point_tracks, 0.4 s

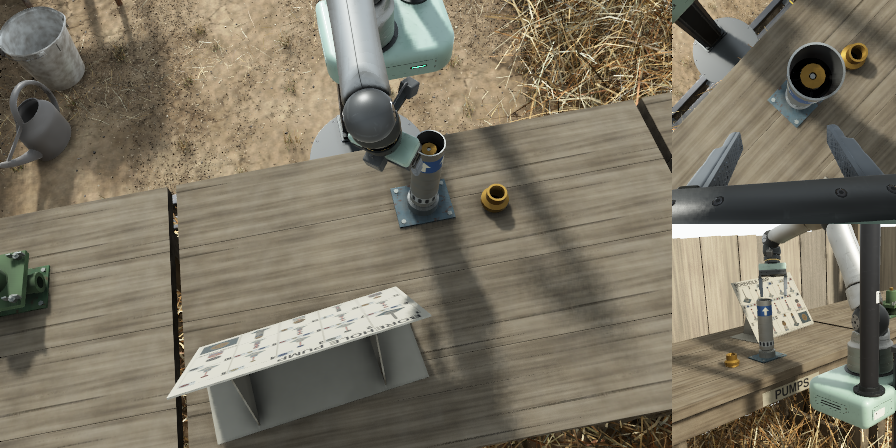R 105 -120 1035, 26 16 95, 84 44 -30, 85. Base. Camera 1124, -8 -45 -89
0: (381.2, 136.7, 0.921)
1: (368.1, 145.5, 1.051)
2: (418.6, 169.0, 1.019)
base: (0.000, 0.000, 0.000)

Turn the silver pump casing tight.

0: (408.3, 113.7, 0.884)
1: (372.8, 146.9, 1.000)
2: (431.3, 136.0, 1.001)
